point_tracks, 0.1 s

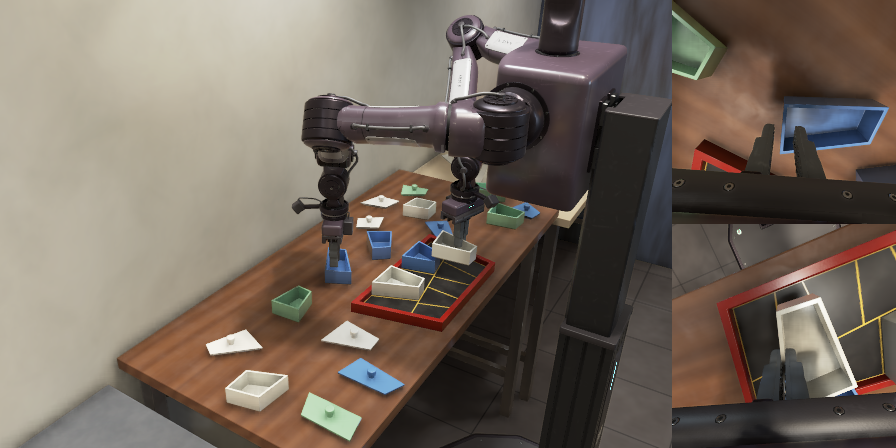R 312 43 1617, 1 89 46, -76 30 -57, 3. L -3 87 1592, 1 89 46, 12 -46 88, 20. Base. Camera 1739, -1 -89 -46
0: (463.0, 196.9, 1.562)
1: (461.9, 238.6, 1.624)
2: (456.0, 241.5, 1.611)
10: (333.3, 214.8, 1.537)
11: (334.7, 254.1, 1.610)
12: (332.7, 262.2, 1.575)
base: (0.000, 0.000, 0.000)

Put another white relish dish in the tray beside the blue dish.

0: (466.3, 198.2, 1.558)
1: (464.8, 240.2, 1.620)
2: (459.8, 242.8, 1.608)
10: (333.1, 214.8, 1.537)
11: (334.6, 254.1, 1.610)
12: (332.6, 262.2, 1.575)
